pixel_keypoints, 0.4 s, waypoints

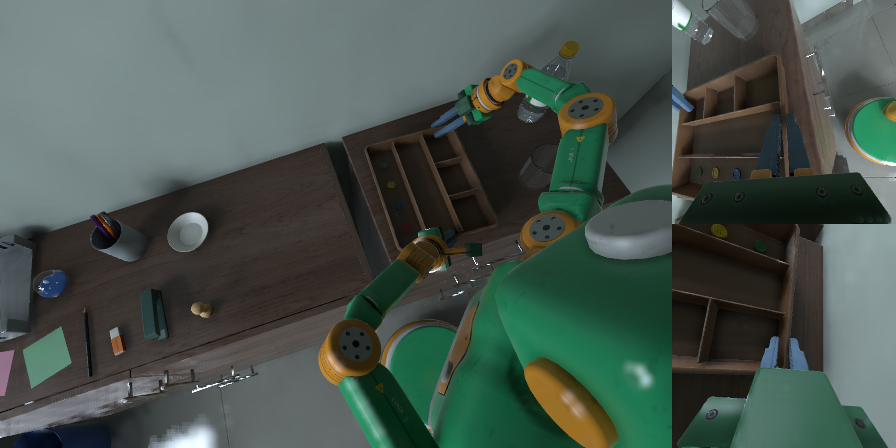R 266 -248 874, -45 23 86, -27 -96 11, 15. L 261 30 762, 55 -16 82, 26 97 1, 8. Camera 784, -10 -37 -92

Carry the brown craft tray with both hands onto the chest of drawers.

R636327515601369515598354513 L596537517613526514611513514
